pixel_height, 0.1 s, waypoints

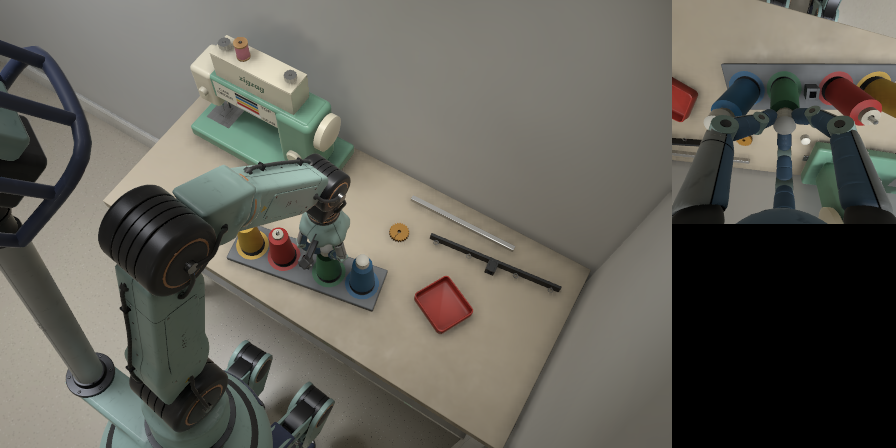R -52 1089 505, -1 100 0, -63 0 78, 19, tips 0 -17 145, 16 9 145, -14 9 145. Base. Camera 1230, -3 89 46, 100 3 0

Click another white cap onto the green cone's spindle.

R326249127500500500486t500521489i473483480m526485482 B500500500
